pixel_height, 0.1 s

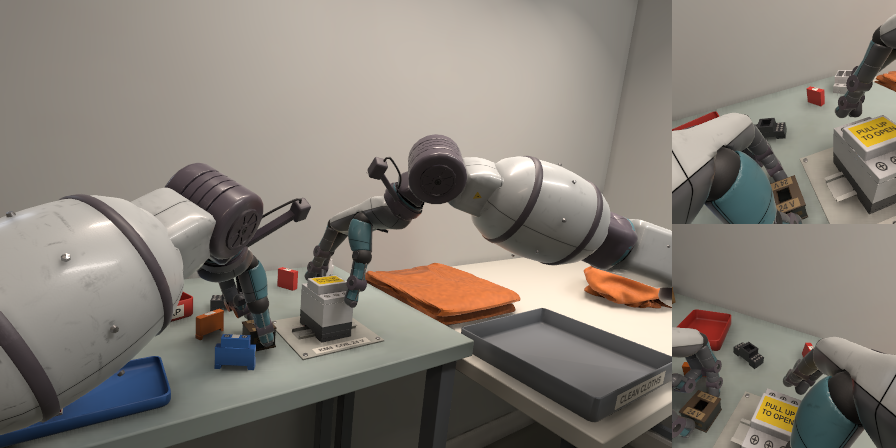R 8 214 640, -29 94 -17, -51 0 86, 104, tips 22 -3 153, 29 121 156, 6 120 154. L -105 268 577, 30 94 19, 51 1 -86, 23, tips 22 -26 153, 22 -85 155, 9 -54 92. Base. Camera 301, 1 18 98, 100 -6 0

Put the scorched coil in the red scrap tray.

R346258127500500500509t500494500i500507498m500505501 L256324033500500500496t500496500i500500500m500500499 B500500500
